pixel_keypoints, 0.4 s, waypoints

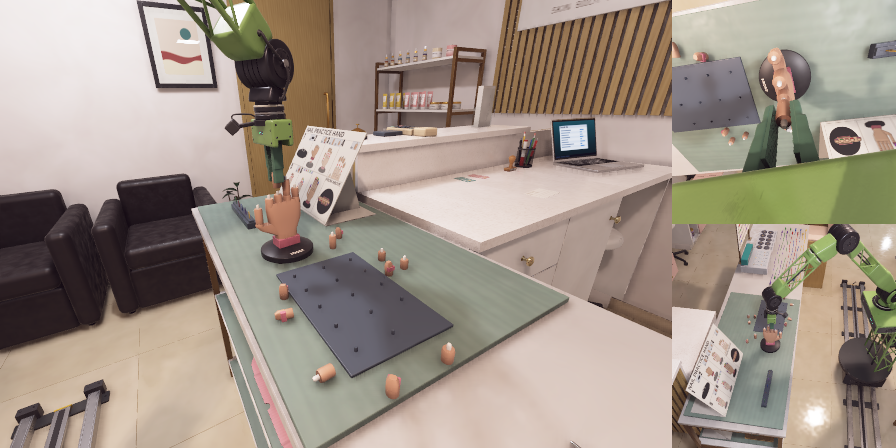R -138 -95 700, 2 93 37, -59 -28 75, 17. Base. Camera 362, -3 -93 -37

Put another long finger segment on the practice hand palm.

R435364506443445515439442496 B500500500
